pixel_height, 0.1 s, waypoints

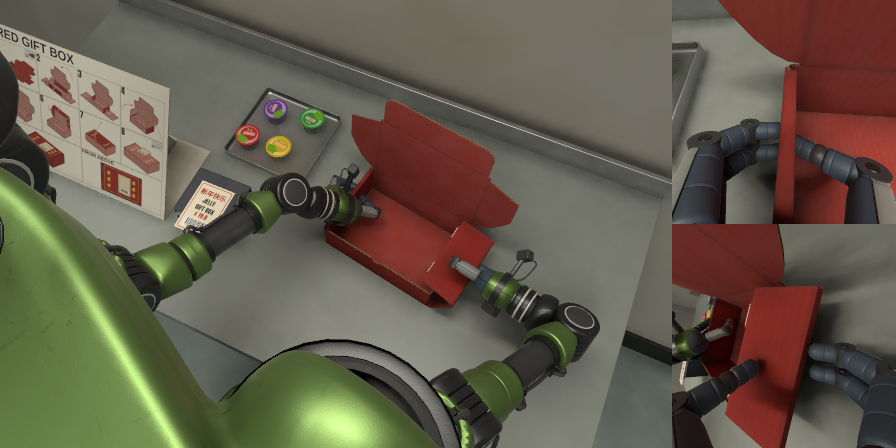R 221 1082 459, -38 63 67, 77 63 -15, 48, tips 0 -33 129, 12 32 131, -12 32 131. L 25 1124 642, 36 72 59, 82 6 -58, 4, tips 0 12 126, 12 -9 129, -12 -8 128. Base. Camera 1147, -2 89 45, 100 2 0

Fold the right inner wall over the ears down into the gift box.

R456251068491510482500t500500501i500501499m500500500 L360194017503501498496t500482487i500517490m500512492 B500500500
